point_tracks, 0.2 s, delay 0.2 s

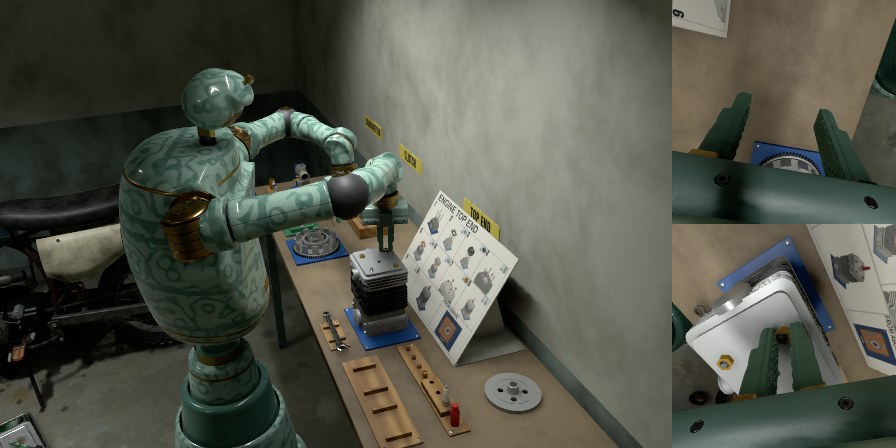R 128 57 1579, 6 89 45, 100 -4 -4, 12. L 39 -22 1758, 12 96 26, -96 18 -20, 56. Base. Camera 976, -6 -89 -45
0: (383.8, 202.7, 1.525)
1: (378.5, 245.5, 1.579)
2: (391.1, 245.0, 1.578)
10: (343.6, 174.3, 1.727)
11: (336.0, 217.7, 1.750)
12: (361.3, 213.0, 1.765)
base: (0.000, 0.000, 0.000)

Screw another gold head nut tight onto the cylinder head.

0: (383.7, 202.9, 1.525)
1: (381.7, 243.4, 1.589)
2: (388.2, 247.2, 1.569)
10: (343.7, 174.2, 1.727)
11: (336.0, 217.7, 1.750)
12: (361.4, 213.0, 1.765)
